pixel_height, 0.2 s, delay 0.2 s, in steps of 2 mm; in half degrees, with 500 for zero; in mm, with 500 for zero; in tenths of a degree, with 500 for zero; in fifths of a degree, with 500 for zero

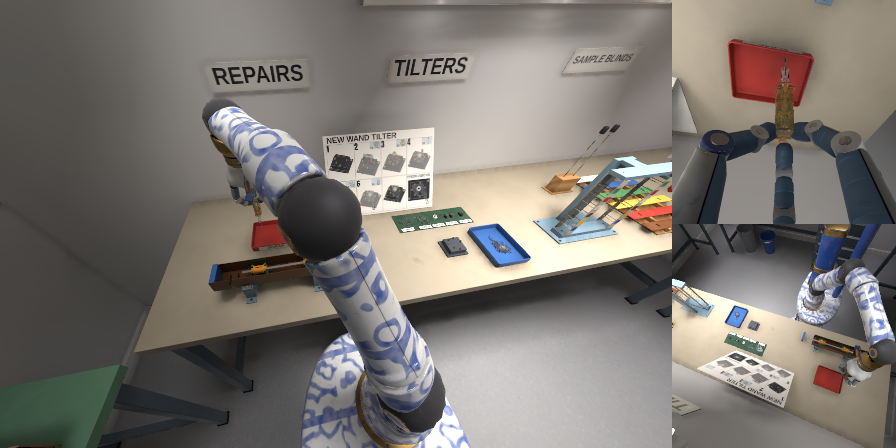R -237 411 507, -9 97 24, -98 -13 14, 14, tips 0 -16 146, 13 8 146, -12 7 145. Base. Head -11 46. Camera 1460, 0 72 70, 100 0 0

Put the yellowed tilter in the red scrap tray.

R266204492494495498486t500511495i488489492m510493494 B500500500
